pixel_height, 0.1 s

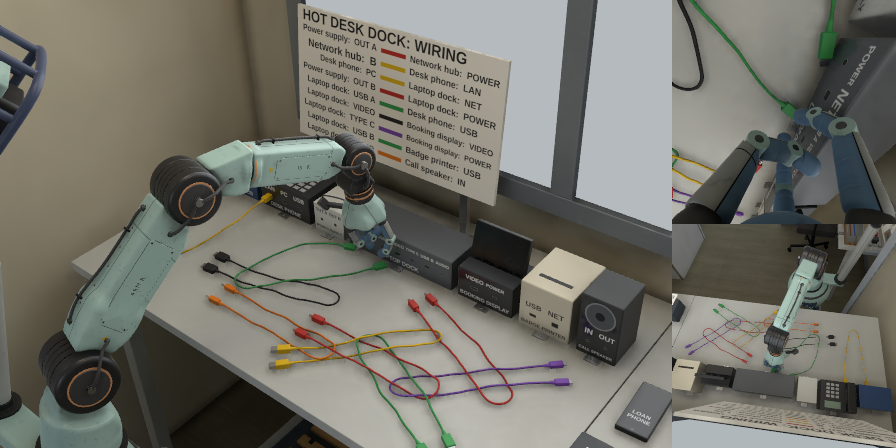R 0 1121 1471, 12 99 8, 80 -14 58, 31, tips 0 28 102, 18 10 147, -18 11 146. Base. Camera 1179, -4 58 81, 100 7 0

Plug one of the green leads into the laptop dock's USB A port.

R371250055500500500499t500500499i500500500m500500500 B500500500
